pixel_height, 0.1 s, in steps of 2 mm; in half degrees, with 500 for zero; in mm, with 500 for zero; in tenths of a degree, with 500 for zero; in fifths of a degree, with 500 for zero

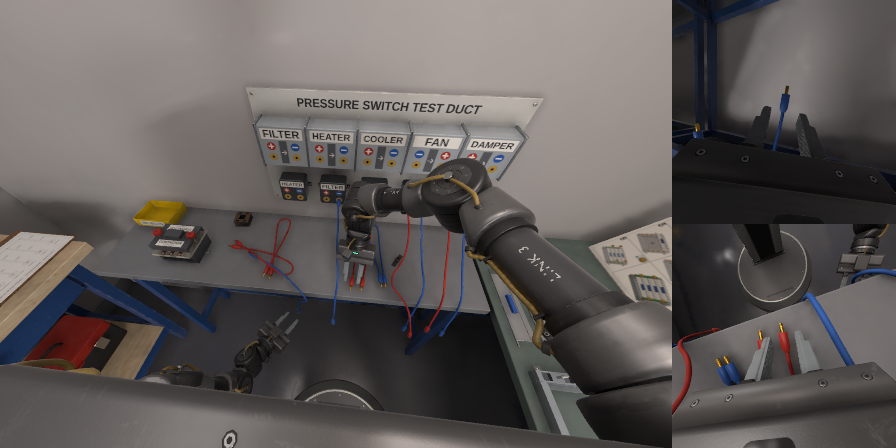R 52 650 343, -9 91 -41, -98 0 21, 31. L -179 917 303, 50 37 78, -80 -16 58, 36. Base. Head 6 49. Camera 1532, 0 75 66, 100 0 0

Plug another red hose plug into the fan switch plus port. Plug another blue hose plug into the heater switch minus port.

R351278435501499499500 L294313301497500499500 B500500500
